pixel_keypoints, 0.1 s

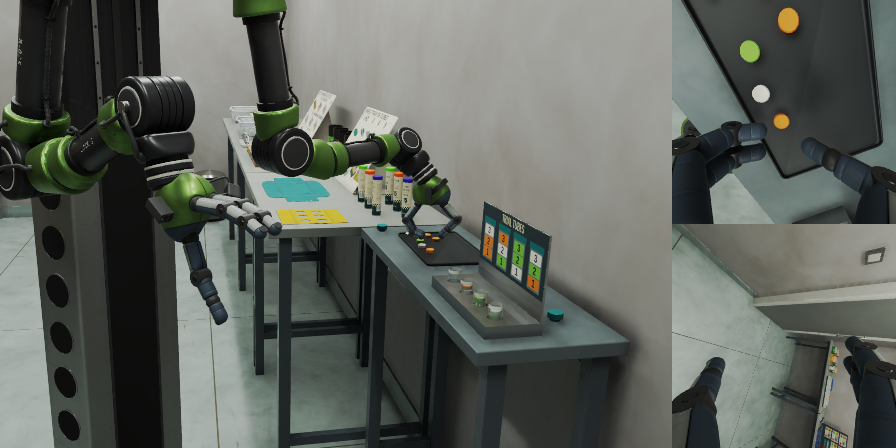R -113 55 772, 64 67 -38, 44 -72 -54, 126, tips 0 -75 146, 12 74 147, -12 74 147. L 233 35 1618, 3 97 23, 95 4 -30, 33, tips 0 25 129, 12 -24 131, -12 -24 131. Base. Camera 484, 3 -97 -26

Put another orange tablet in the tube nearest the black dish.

R347468500i500500500m500500500 L593452504602524506584523504t500500500i500499500m500500500 B500500500
